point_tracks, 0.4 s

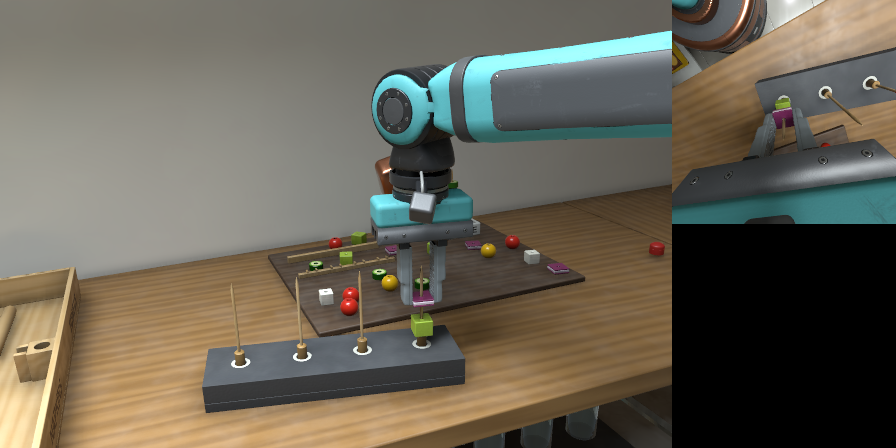R 104 82 712, 5 95 31, -99 9 -10, 25. Base. Camera 419, -5 -95 -32
0: (419.6, 195.7, 0.674)
1: (438.3, 289.0, 0.714)
2: (402.1, 292.7, 0.710)
base: (0.000, 0.000, 0.000)

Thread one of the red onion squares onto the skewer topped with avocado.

0: (420.4, 212.2, 0.680)
1: (437.9, 303.8, 0.720)
2: (403.7, 307.3, 0.716)
